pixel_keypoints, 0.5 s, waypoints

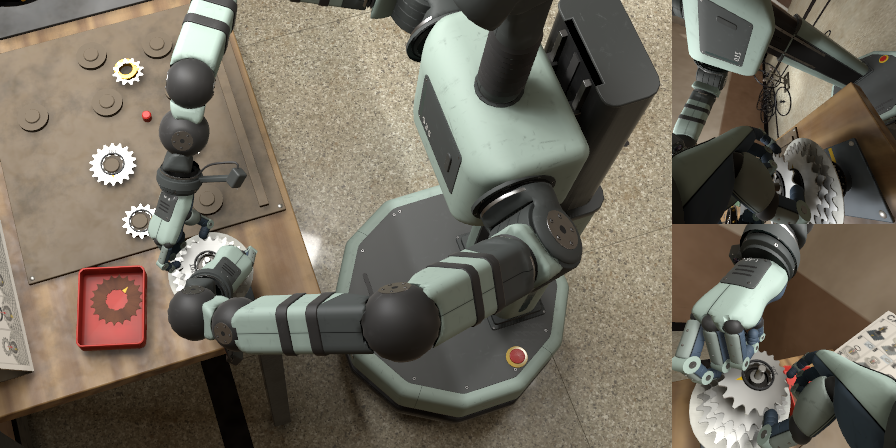R -216 43 1565, 27 55 79, -61 73 -30, 31, tips 13 10 91, 13 69 92, 5 37 63, -8 34 56. L -166 80 1550, -29 15 94, -62 73 -30, 31, tips 13 -10 91, 13 -69 91, 5 -37 62, -8 -34 56. Base. Camera 2453, 1 -37 -93

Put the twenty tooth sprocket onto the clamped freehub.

R327477500367526501347560501t503500500i500498498m500500500r499500500 L402562501379595502398561501t498500500i499501500m500500500r500501500 B500500500
